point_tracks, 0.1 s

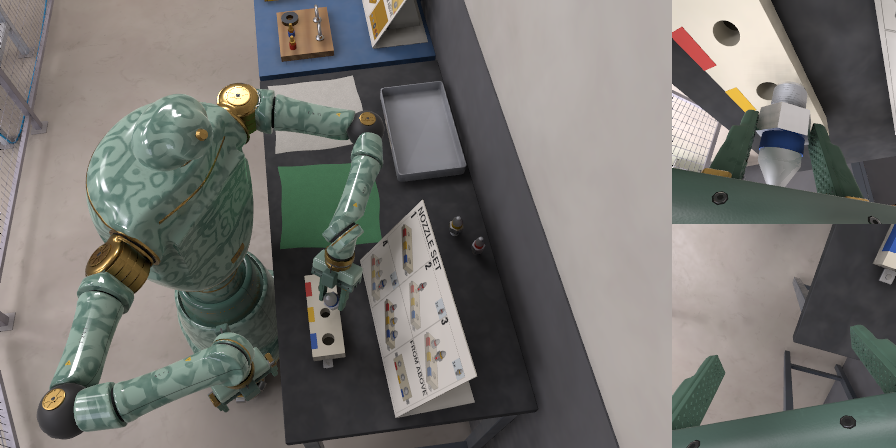R -180 340 1184, 4 49 87, 80 -54 27, 110. L -9 186 1399, -12 80 59, 85 38 -35, 44. Base. Camera 1402, -4 -50 -87
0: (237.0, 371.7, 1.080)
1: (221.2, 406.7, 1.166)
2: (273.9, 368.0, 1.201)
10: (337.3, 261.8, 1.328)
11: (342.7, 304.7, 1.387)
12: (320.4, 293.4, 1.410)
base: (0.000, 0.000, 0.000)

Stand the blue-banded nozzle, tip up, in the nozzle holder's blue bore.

0: (236.9, 371.6, 1.080)
1: (221.0, 406.6, 1.166)
2: (273.8, 368.0, 1.201)
10: (337.8, 272.3, 1.308)
11: (338.3, 318.1, 1.357)
12: (318.2, 309.1, 1.373)
